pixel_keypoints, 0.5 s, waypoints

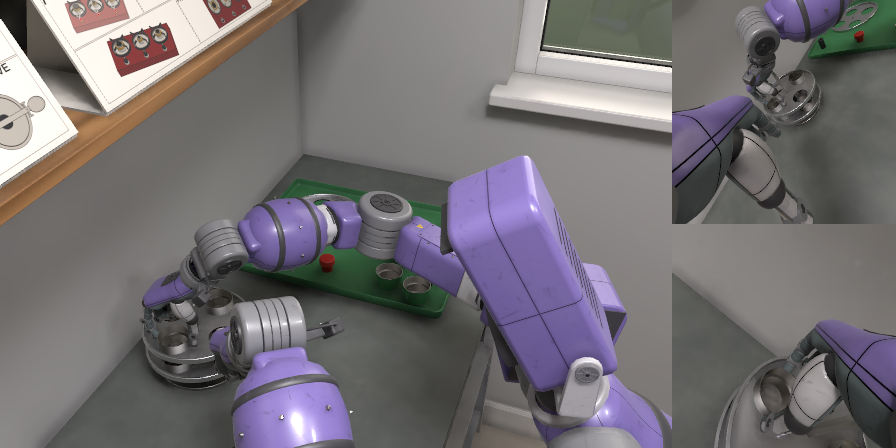R -279 190 1228, 1 82 57, -97 -14 22, 38, tips 16 9 124, 15 79 125, 6 45 62, -11 43 56. L -113 219 964, 0 82 57, 51 49 -71, 66, tips 15 8 124, 15 -102 125, 6 -44 74, -10 -40 66. Base. Camera 952, 0 -82 -57

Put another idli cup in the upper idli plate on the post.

R325566489352654489318644490t499498500i500507500m500498511r501498509 L409642500428772502403712498t500500500i501500500m500500500r500500500 B500500500
